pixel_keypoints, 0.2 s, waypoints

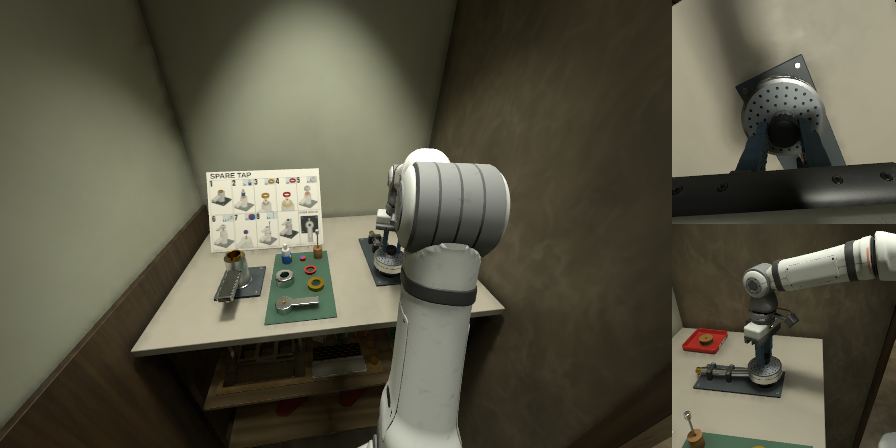R 173 76 710, -2 87 49, -98 -12 19, 30. Base. Camera 1369, 0 -87 -49

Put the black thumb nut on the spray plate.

R560484502557537501551534502 B500500500
